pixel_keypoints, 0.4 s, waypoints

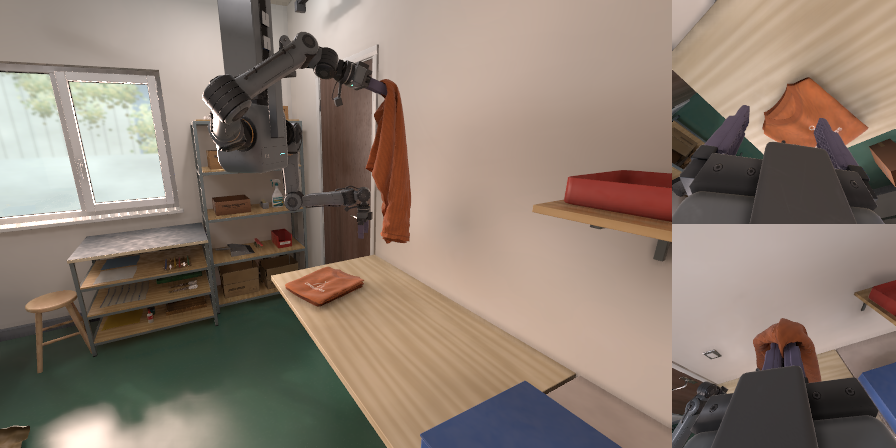R 157 -437 1065, 90 24 35, 29 26 -92, 8. L 145 49 1720, 2 96 27, -31 26 -91, 94. Base. Camera 1587, -2 -96 -27

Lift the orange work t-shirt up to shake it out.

R514278500546300496547299504 L526479500 B500500500
